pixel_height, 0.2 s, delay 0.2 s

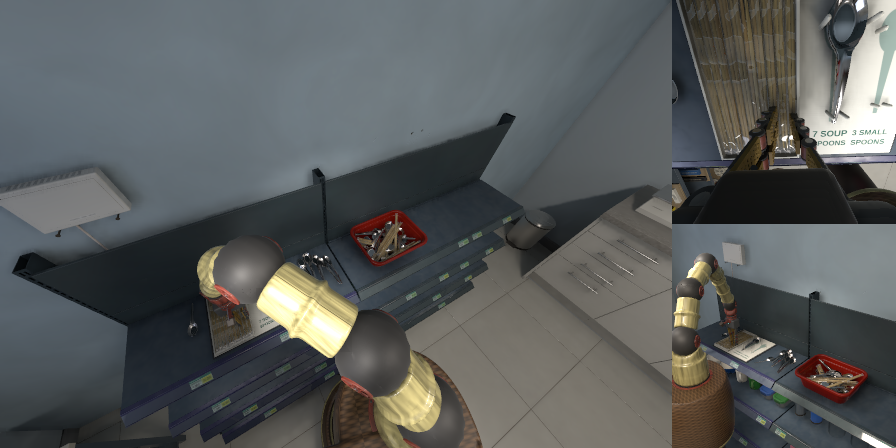R -369 919 313, 0 100 0, 88 1 47, 20. Base. Camera 956, 0 75 66, 100 -1 0

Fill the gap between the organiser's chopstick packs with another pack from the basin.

R239314066500500500501 B500500500
